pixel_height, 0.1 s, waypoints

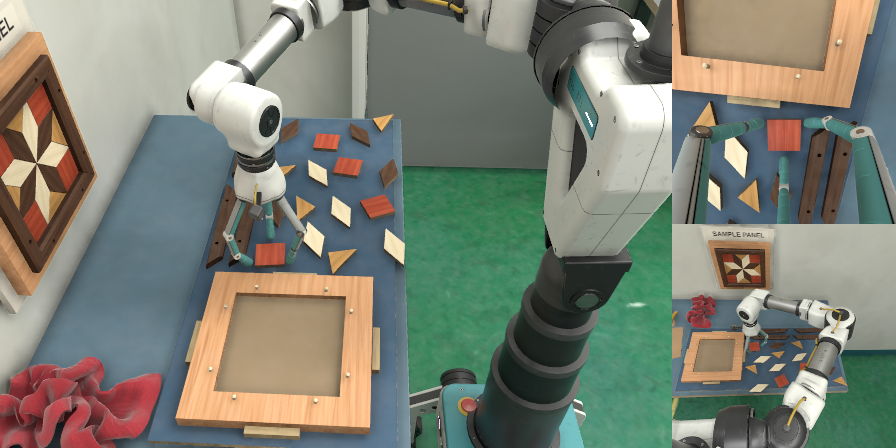R -135 770 727, 0 100 0, -89 0 46, 69, tips 0 -41 200, 36 20 200, -36 20 200. Base. Camera 799, -1 70 72, 100 2 0

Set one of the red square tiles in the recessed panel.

R269253021499500500499t500500500i500500500m500500500 B500500500
